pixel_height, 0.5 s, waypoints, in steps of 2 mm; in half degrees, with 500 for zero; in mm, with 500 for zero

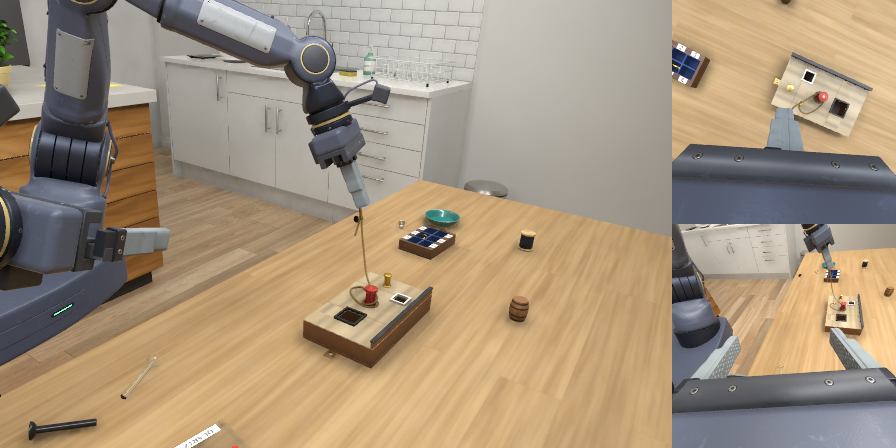R -212 197 446, 24 36 90, 96 6 -28, 110. L 53 275 777, 40 91 -11, -27 0 -96, 0. Camera 1268, 2 38 92, 100 -5 0

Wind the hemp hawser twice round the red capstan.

R100225536500500500500 L334207493500505503500
